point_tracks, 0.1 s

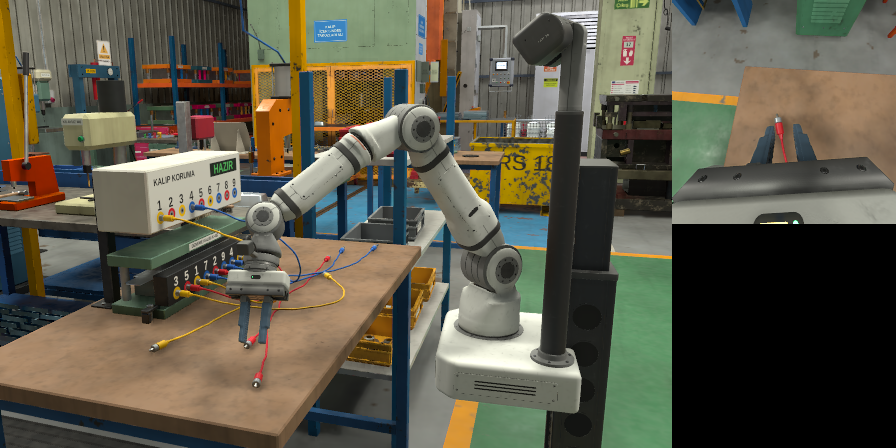R -153 207 1094, -6 94 -34, -99 -1 15, 26. Base. Camera 1381, -1 -98 -22
0: (258.8, 272.5, 1.135)
1: (263.9, 336.1, 1.091)
2: (239.8, 335.1, 1.098)
base: (0.000, 0.000, 0.000)

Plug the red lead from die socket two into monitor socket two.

0: (259.2, 276.6, 1.132)
1: (265.0, 340.4, 1.088)
2: (240.6, 339.5, 1.093)
